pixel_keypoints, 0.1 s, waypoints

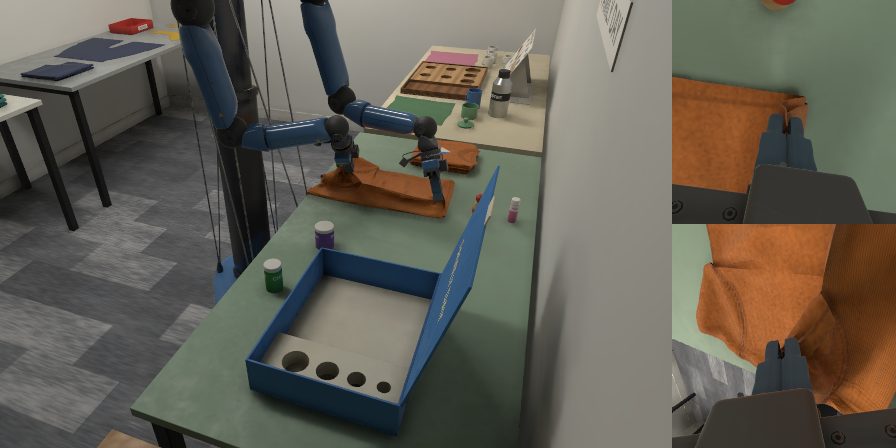R 46 -194 1729, 20 44 88, -12 90 -42, 4. L 329 -87 1626, 21 97 12, -33 18 -92, 5. Base. Camera 881, -1 -83 -55

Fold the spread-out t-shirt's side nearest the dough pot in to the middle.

R509393523515418522514430519 L594410511600465506601463511 B500500500
